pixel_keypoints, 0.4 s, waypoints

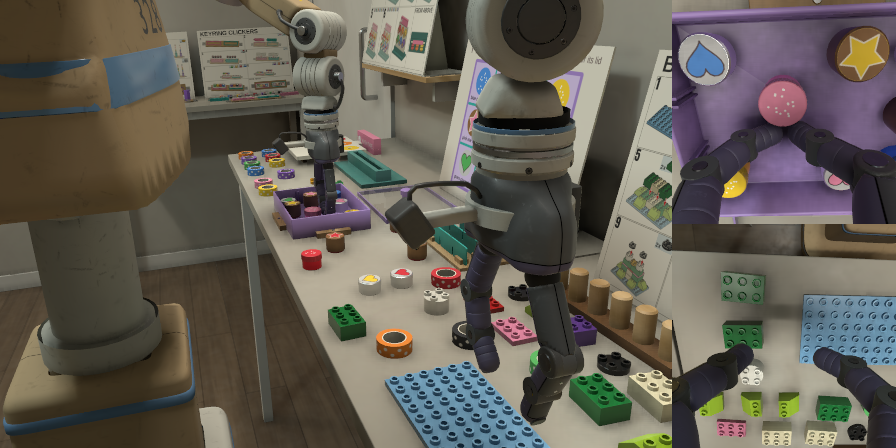R 120 105 426, 5 94 33, -26 -31 91, 43, tips 0 -30 146, 0 29 146. L -17 -26 1107, 5 94 33, -26 -31 91, 3, tips 0 11 145, 0 -9 146. Base. Camera 363, -5 -94 -33

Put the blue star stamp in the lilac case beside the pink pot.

R681479500696760504651693495t500501499i500500500 L480381497482476500486482495t500501501i500497501 B500500499
